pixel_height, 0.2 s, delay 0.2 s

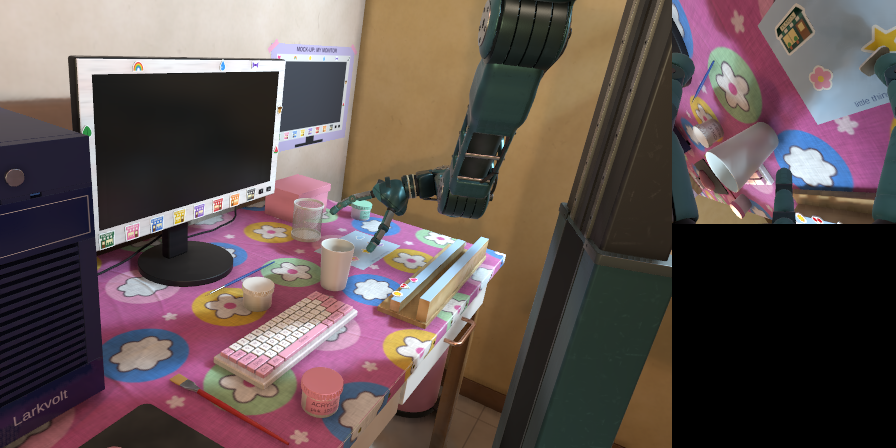R 113 471 1175, -57 81 -16, 81 51 -29, 148, tips 0 -84 152, 73 42 152, -73 42 153. Base. Camera 548, 4 36 93, 99 -11 0

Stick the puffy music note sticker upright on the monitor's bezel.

R355231078481503478500t500500500i500500501m500500500 B500500500
